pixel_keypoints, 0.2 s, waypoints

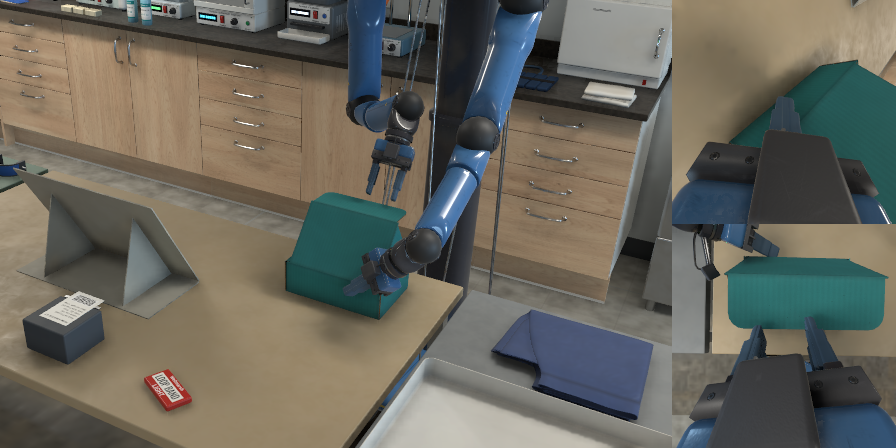R 111 -76 1889, -30 95 -10, -94 -27 21, 52. L 34 151 1783, -68 47 56, -25 -87 42, 0. Base. Camera 1007, 3 -89 -45

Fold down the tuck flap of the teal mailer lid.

R557379492556456500529443485 L551564501513590502516606500 B500500500
